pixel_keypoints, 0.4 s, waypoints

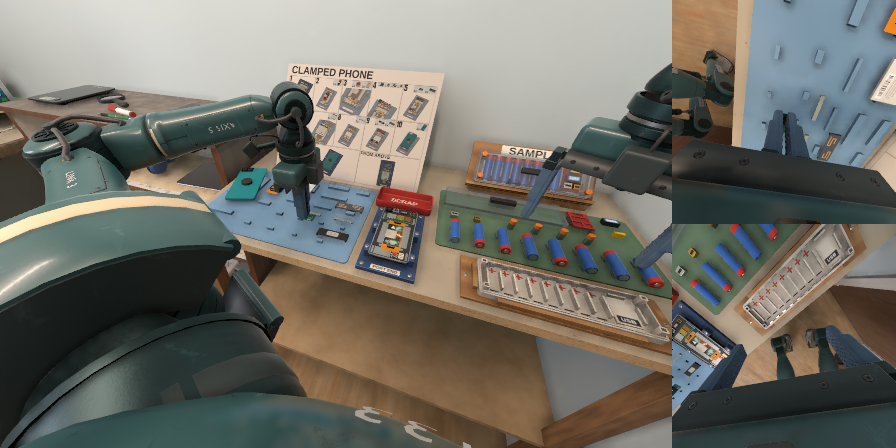R 309 7 325, 0 77 64, 67 48 -57, 110. L -69 -30 550, 1 77 64, 34 -61 72, 6. Base. Head 48 40. Camera 389, 0 -77 -64

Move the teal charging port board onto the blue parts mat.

R821366501 L455423566462491552458498562 B500500500
